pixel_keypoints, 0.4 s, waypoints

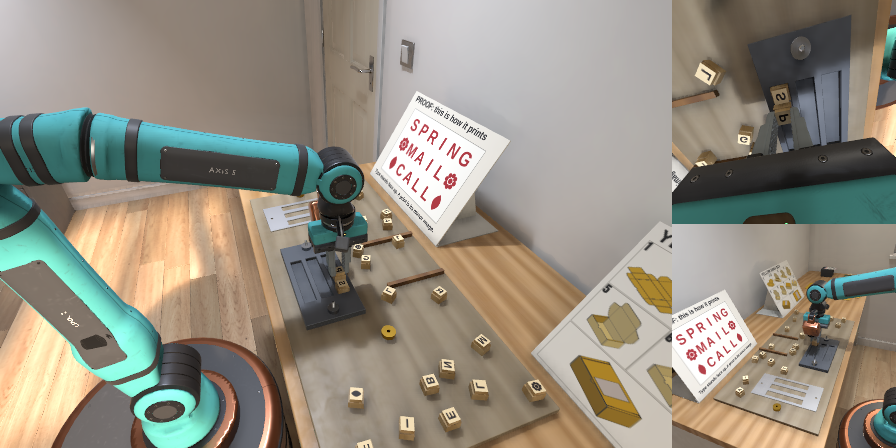R 6 94 781, 2 81 59, -95 21 -25, 19. Camera 1419, -2 -81 -58

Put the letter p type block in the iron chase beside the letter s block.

R501507512509571510495576512
